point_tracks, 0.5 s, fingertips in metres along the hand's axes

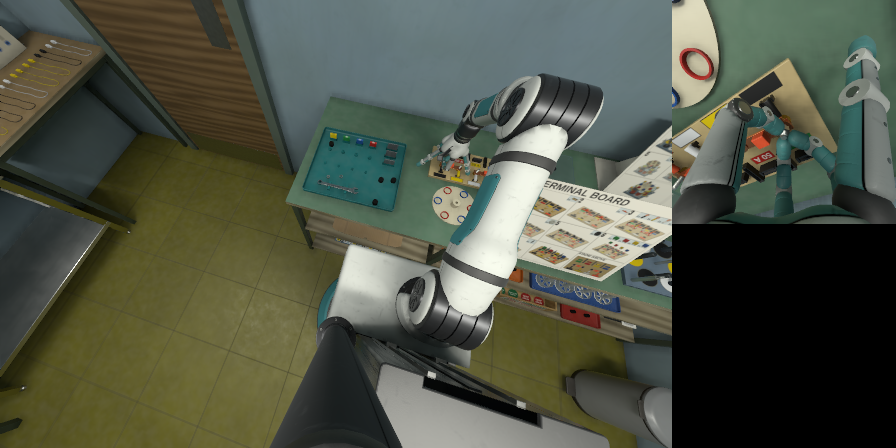R 450 -256 938, 1 35 94, 22 -92 33, 10, tips 0 -13 132, 100 -32 140, 8 11 132, -8 10 132, -99 -31 141. Base. Camera 818, 0 -36 -93
0: (456.5, 142.2, 0.826)
1: (442.1, 164.8, 0.933)
2: (442.6, 158.9, 0.943)
3 thumb: (0.000, -0.013, 0.132)
4 index: (0.100, -0.032, 0.140)
5 middle: (0.008, 0.011, 0.132)
6 ring: (-0.008, 0.010, 0.132)
7 little: (-0.099, -0.031, 0.141)
base: (0.000, 0.000, 0.000)

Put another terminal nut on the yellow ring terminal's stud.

0: (456.5, 142.2, 0.826)
1: (442.0, 165.6, 0.932)
2: (442.6, 158.0, 0.945)
3 thumb: (0.000, -0.018, 0.132)
4 index: (0.108, -0.035, 0.134)
5 middle: (0.010, 0.013, 0.132)
6 ring: (-0.010, 0.014, 0.132)
7 little: (-0.107, -0.035, 0.135)
